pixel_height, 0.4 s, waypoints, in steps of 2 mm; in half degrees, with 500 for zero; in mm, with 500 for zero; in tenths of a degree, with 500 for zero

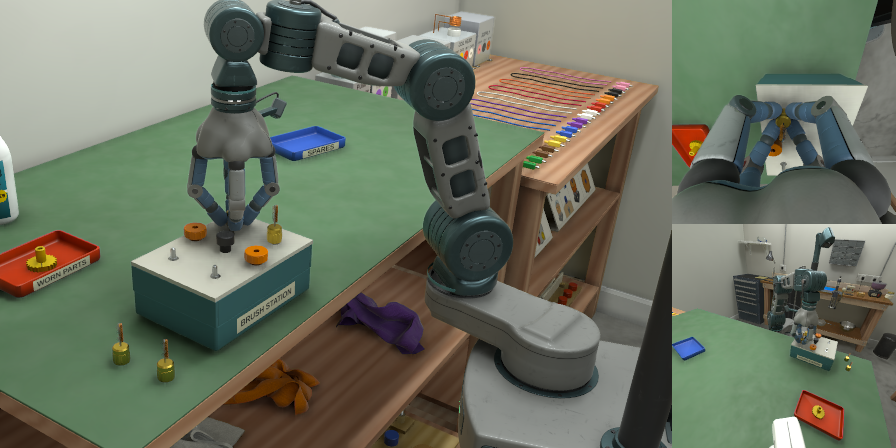R -120 489 1022, 0 100 0, 19 0 -98, 15, tips 0 -17 157, 16 0 157, 0 16 157, -18 0 157. Base. Camera 1653, 2 44 90, 100 -5 0

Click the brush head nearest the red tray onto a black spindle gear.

R233213582500500500523t500489500i512500500m500512500r489500500
